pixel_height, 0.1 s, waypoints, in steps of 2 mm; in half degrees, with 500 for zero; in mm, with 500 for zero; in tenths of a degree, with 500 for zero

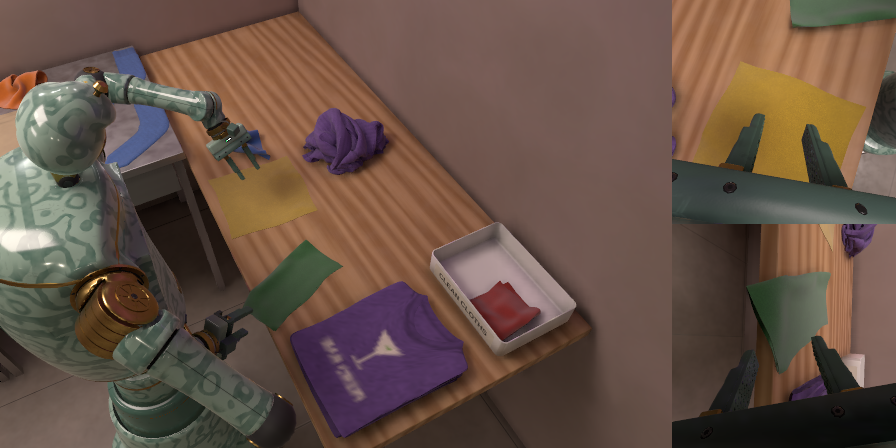R -258 1138 655, 50 49 71, 27 -87 41, 56. L -278 1043 1079, 46 83 -31, -79 23 -56, 40. Base. Camera 1984, -3 77 64, 100 3 0

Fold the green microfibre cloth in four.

R246329401508500494500 L248169471 B500500499
